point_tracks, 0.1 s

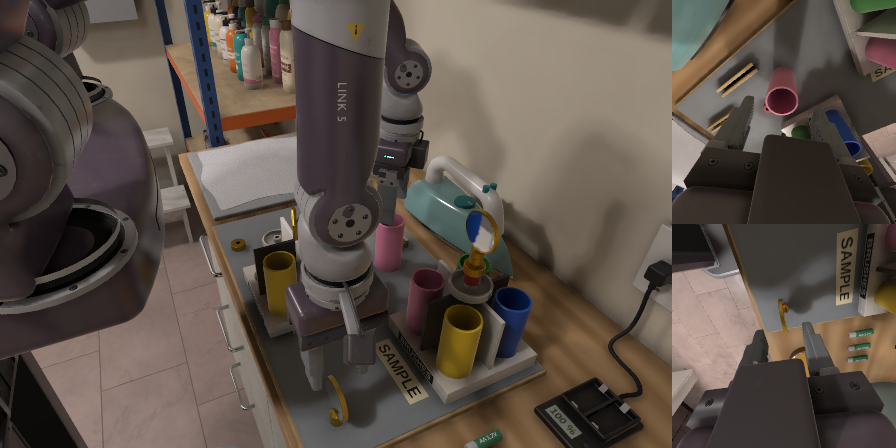R 1 163 524, 0 82 58, 92 -22 32, 46. L 94 -35 762, -1 82 57, -35 54 -77, 74. Base. Camera 1439, -1 -82 -58
0: (336.1, 288.0, 0.455)
1: (308.8, 374.6, 0.513)
2: (361.9, 356.1, 0.534)
10: (397.4, 135.0, 0.693)
11: (383.8, 216.8, 0.726)
12: (398.2, 188.5, 0.798)
base: (0.000, 0.000, 0.000)

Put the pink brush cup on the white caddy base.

0: (335.5, 288.2, 0.454)
1: (308.2, 374.8, 0.513)
2: (361.4, 356.3, 0.534)
10: (398.1, 135.8, 0.694)
11: (385.1, 217.4, 0.728)
12: (399.5, 188.9, 0.799)
